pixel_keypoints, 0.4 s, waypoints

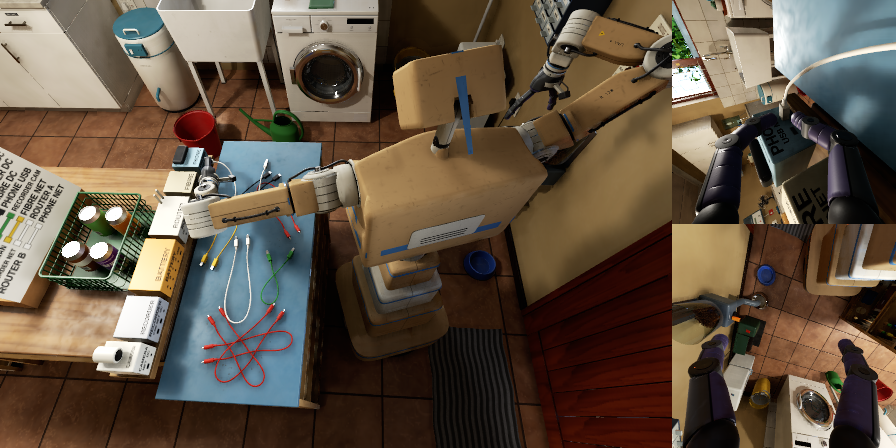R 619 -362 1113, 3 48 88, -97 23 -9, 126, tips 0 -74 146, 0 74 147. L -458 -212 1280, -24 -54 81, 6 82 57, 16, tips 0 17 146, 0 -16 146. Base. Camera 1077, -3 -48 -88

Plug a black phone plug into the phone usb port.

R710283500 L375408466379417478378398488t500502500i500498500 B500500500
